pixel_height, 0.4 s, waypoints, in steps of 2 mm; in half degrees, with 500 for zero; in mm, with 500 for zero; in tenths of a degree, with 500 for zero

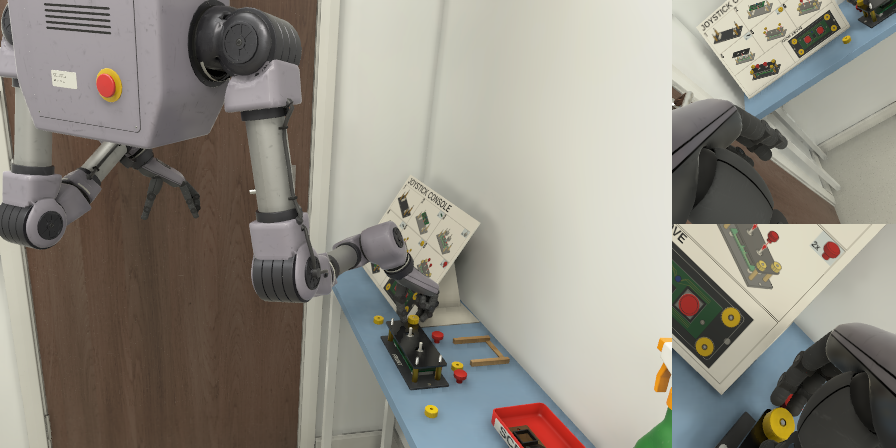R 210 619 1143, 0 100 -1, 90 1 43, 28, tips 14 25 124, 22 69 126, 5 69 125, -12 42 57, -28 39 52. L -373 465 1306, 0 100 0, -94 0 -34, 96, tips 15 12 123, 26 -105 124, 5 -106 125, -16 -106 122, -40 -102 103. Base. Camera 1484, 2 34 94, 100 -6 0

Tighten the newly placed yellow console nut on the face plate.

R412315432501399501501t500500500i500500500m500500500r500498509l500498507 L170212509500500500500 B500500500
